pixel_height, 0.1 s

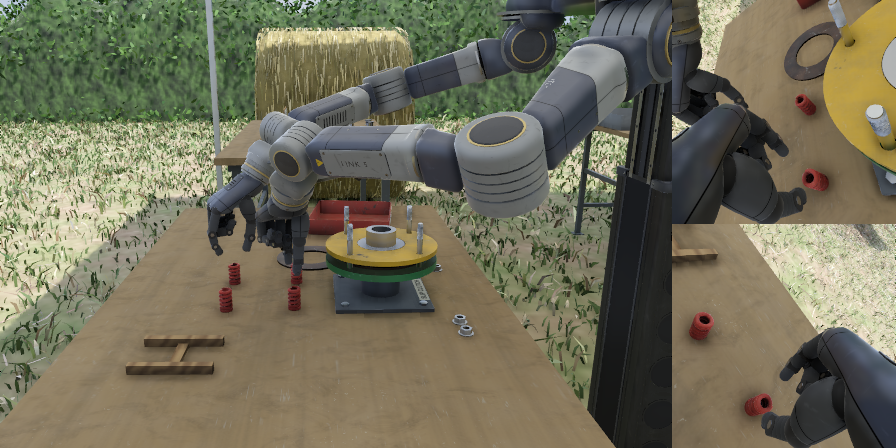R -198 348 1042, 0 100 0, -90 0 -44, 23, tips 15 21 125, 15 73 125, 6 43 74, -10 40 67, -21 39 60. L -76 337 927, 0 100 0, 34 0 -94, 22, tips 15 -21 125, 15 -73 126, 6 -43 75, -10 -40 66, -21 -39 60. Base. Camera 424, 0 28 96, 100 1 0

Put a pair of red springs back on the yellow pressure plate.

R232245077500500500499t499500499i500500500m500500499r500500499l500500500 L292268076500500500499t500499499i500500500m500500500r500500500l500500500 B500500500
